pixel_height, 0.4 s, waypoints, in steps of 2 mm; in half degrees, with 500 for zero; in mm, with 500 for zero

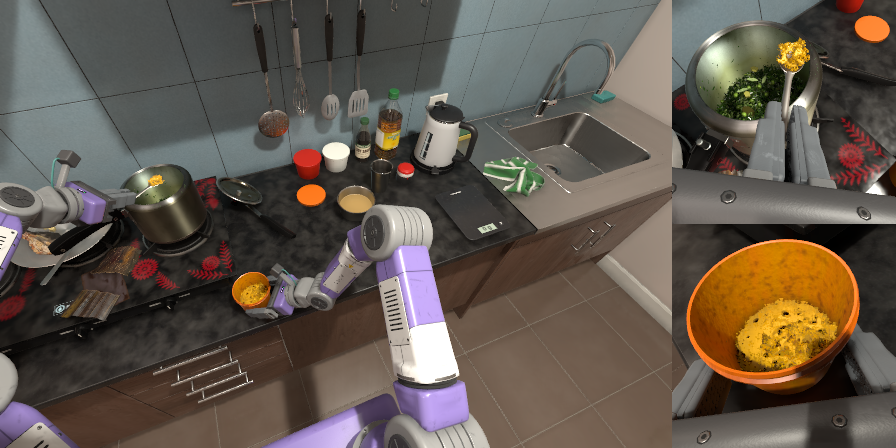R -214 819 415, -83 52 19, 22 0 97, 86. L -476 524 513, 23 62 75, 89 18 -42, 8. Camera 1663, 0 77 64, 100 0 0

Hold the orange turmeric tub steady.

R258296422500500500490 L116189567508499531492
